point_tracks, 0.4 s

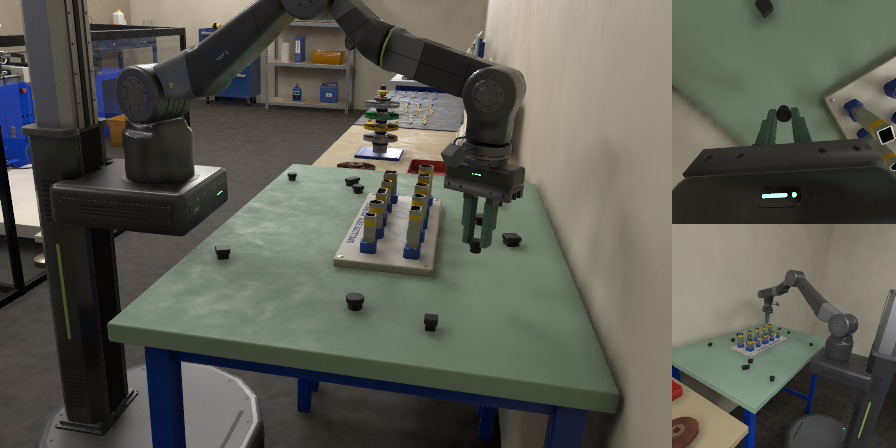R 223 21 956, -3 94 33, -75 -24 62, 20. Base. Camera 431, 3 -94 -33
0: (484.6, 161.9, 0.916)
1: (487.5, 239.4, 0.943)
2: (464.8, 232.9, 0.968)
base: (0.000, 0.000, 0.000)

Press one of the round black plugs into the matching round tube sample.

0: (457.4, 125.5, 0.990)
1: (455.2, 197.0, 1.024)
2: (445.0, 194.4, 1.036)
